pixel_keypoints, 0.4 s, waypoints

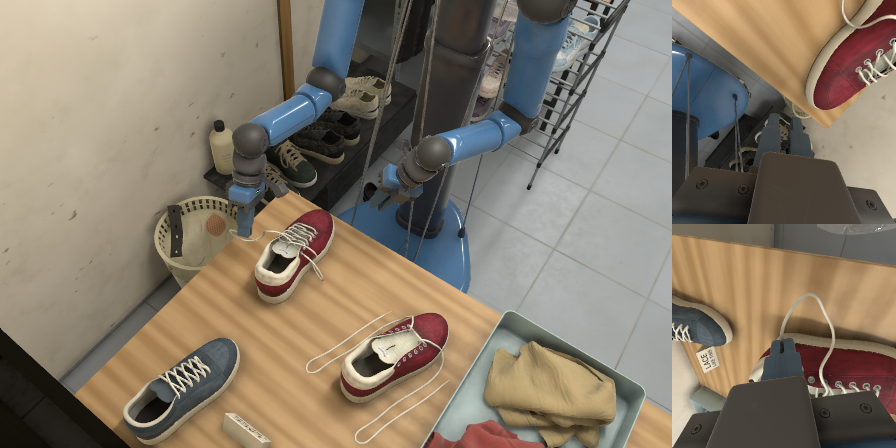R -212 15 1354, -13 87 47, 29 -42 86, 2. L 103 -51 1423, -48 45 75, -87 -30 -38, 13. Base. Camera 2039, 2 -59 -81

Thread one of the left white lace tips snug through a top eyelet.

R425431518421503516424500511 B500500500
